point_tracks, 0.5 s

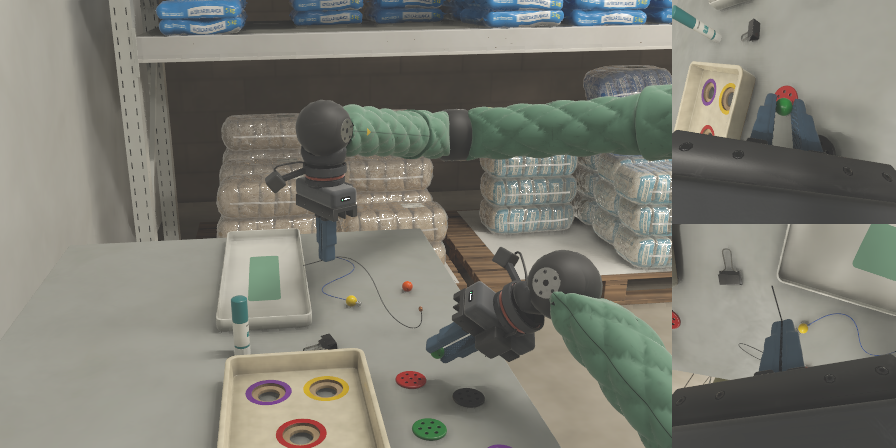R -15 48 1168, 2 95 32, -57 -26 78, 0. L 149 176 995, -63 48 61, 75 56 34, 19. Camera 1370, -2 -95 -33
0: (324.2, 181.8, 1.129)
1: (329.3, 253.5, 1.160)
2: (322.5, 249.9, 1.176)
10: (507.2, 313.5, 0.922)
11: (450.2, 354.5, 1.001)
12: (431.0, 340.8, 0.988)

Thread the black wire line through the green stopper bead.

0: (343.4, 200.3, 1.075)
1: (350.2, 274.4, 1.108)
2: (337.8, 271.4, 1.120)
10: (507.2, 313.6, 0.921)
11: (445.6, 351.4, 0.998)
12: (435.7, 344.3, 0.991)
